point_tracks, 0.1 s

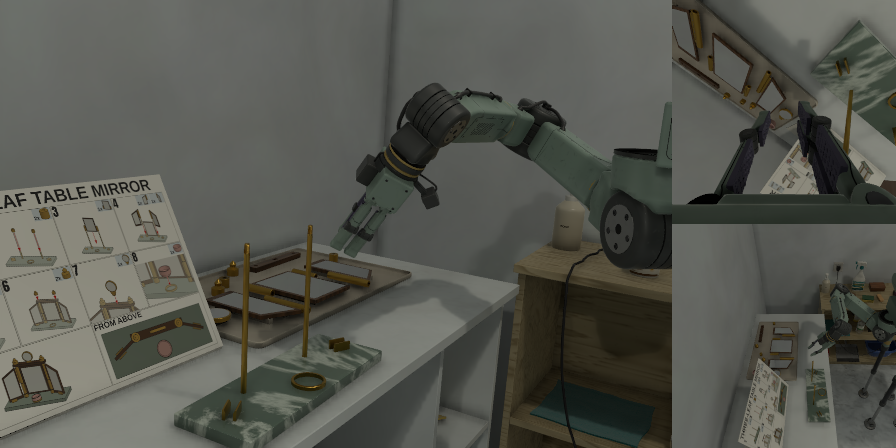R 19 16 1073, -51 69 52, -4 58 -81, 35. Base. Camera 428, 5 -98 -21
0: (388.1, 178.9, 1.010)
1: (347.5, 223.3, 1.095)
2: (346.6, 243.7, 1.050)
base: (0.000, 0.000, 0.000)

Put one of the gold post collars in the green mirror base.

0: (369.8, 190.8, 1.049)
1: (324.4, 220.9, 1.137)
2: (330.8, 247.3, 1.106)
